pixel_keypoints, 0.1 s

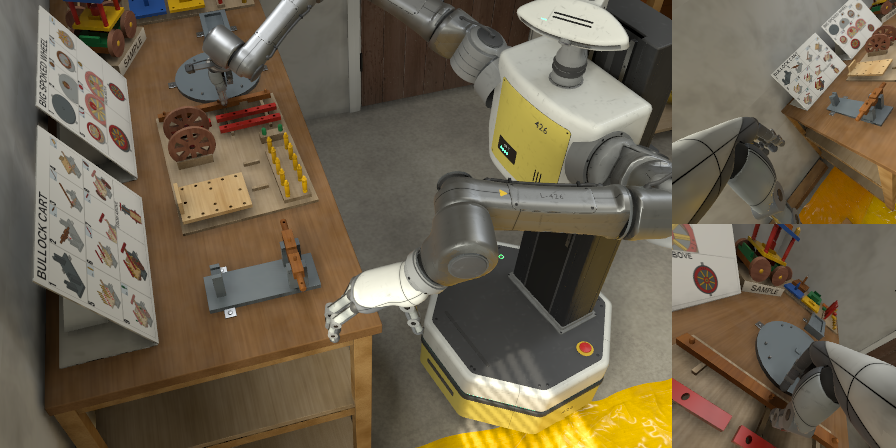R -299 -336 1823, 5 70 71, -31 -67 68, 15, tips 15 29 134, 16 73 135, 7 47 80, -11 44 71. L 62 148 1049, 3 67 74, 100 2 -6, 104, tips 9 10 133, 25 -112 135, 7 -113 135, -11 -113 131. Base. Camera 1174, -3 -67 -74

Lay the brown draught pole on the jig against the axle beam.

R379255506388320504384307507t500500500i500499500m500500500r500500500 L541571500 B500500500
